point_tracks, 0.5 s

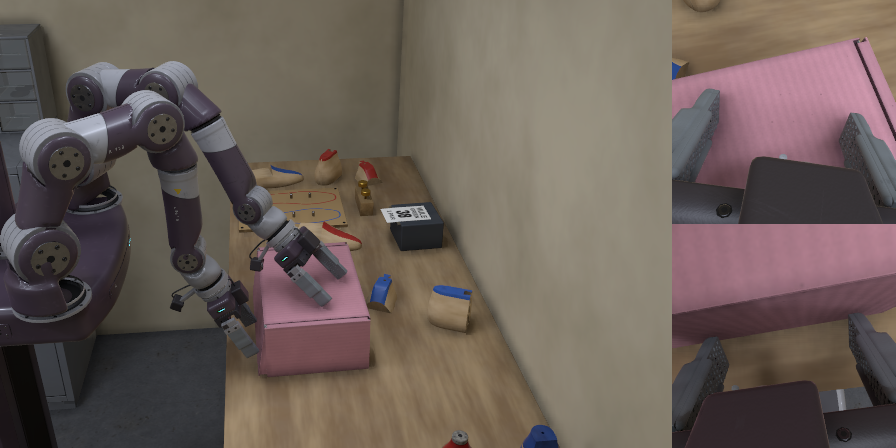R -175 223 1502, 45 76 47, 13 46 -88, 94. L -10 122 1493, 69 71 13, -30 45 -84, 94. Base. Camera 949, 0 -88 -47
0: (216.8, 290.9, 1.446)
1: (247.3, 317.0, 1.552)
2: (249.1, 350.6, 1.452)
10: (288.4, 241.4, 1.477)
11: (321.1, 298.9, 1.445)
12: (338.7, 269.4, 1.541)
base: (0.000, 0.000, 0.000)

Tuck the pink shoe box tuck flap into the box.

0: (216.2, 293.3, 1.449)
1: (247.1, 319.1, 1.555)
2: (248.6, 352.8, 1.455)
10: (288.9, 247.6, 1.485)
11: (320.0, 306.0, 1.456)
12: (337.6, 275.9, 1.551)
